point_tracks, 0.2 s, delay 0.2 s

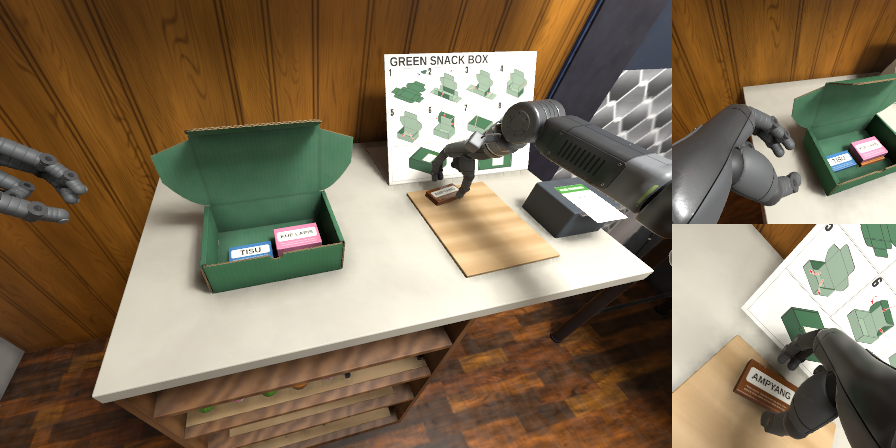R 266 -94 696, -4 72 69, -44 -63 64, 60, tips 15 9 124, 24 84 125, 6 84 125, -10 41 66, -21 39 59. L -320 -26 344, 59 46 66, 25 68 -69, 26, tips 15 -26 124, 24 -68 126, 6 -67 126, -10 -40 66, -21 -39 60. Base. Head -14 34. Camera 447, 4 -72 -69
0: (465.2, 136.0, 0.613)
1: (459.8, 192.7, 0.671)
2: (436.7, 174.3, 0.722)
3: (0.015, 0.009, 0.124)
4: (0.024, 0.084, 0.125)
5: (0.006, 0.084, 0.125)
6: (-0.010, 0.041, 0.066)
7: (-0.021, 0.039, 0.059)
10: (-101.2, 132.0, 0.264)
11: (52.4, 213.3, 0.328)
12: (68.0, 188.7, 0.360)
13: (0.015, -0.026, 0.124)
14: (0.024, -0.068, 0.126)
15: (0.006, -0.067, 0.126)
16: (-0.010, -0.040, 0.066)
17: (-0.021, -0.039, 0.060)
base: (0.000, 0.000, 0.000)
head: (-0.249, 0.601)

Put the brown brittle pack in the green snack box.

0: (461.7, 144.9, 0.627)
1: (454.7, 197.9, 0.689)
2: (436.0, 182.6, 0.731)
3: (0.015, 0.016, 0.124)
4: (0.024, 0.076, 0.125)
5: (0.006, 0.076, 0.125)
6: (-0.010, 0.040, 0.066)
10: (-100.8, 131.9, 0.264)
11: (52.7, 213.2, 0.328)
12: (68.2, 188.6, 0.360)
13: (0.015, -0.027, 0.125)
15: (0.006, -0.066, 0.125)
16: (-0.010, -0.040, 0.065)
17: (-0.021, -0.039, 0.059)
